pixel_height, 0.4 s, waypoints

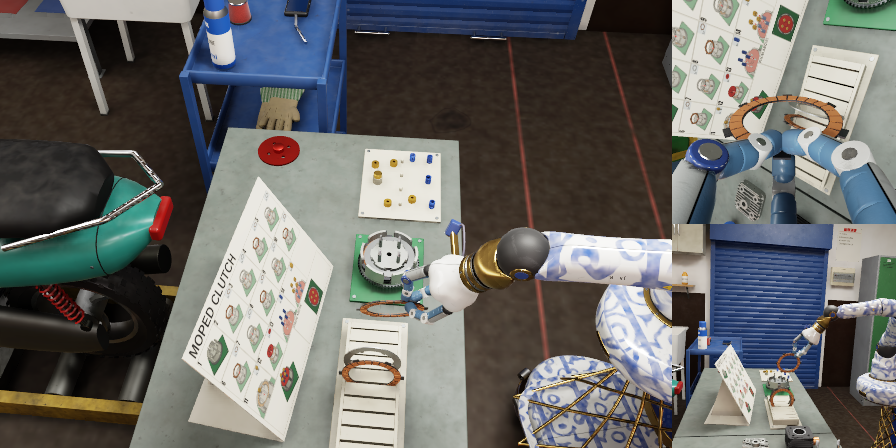R 116 929 620, -54 81 24, 73 59 -35, 1, tips 0 -8 145, 6 2 145, -9 5 146. Base. Camera 1212, -1 76 65, 100 1 0

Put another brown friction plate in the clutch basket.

R412273241548484505499t500508496i488494492m513493492 B500500500
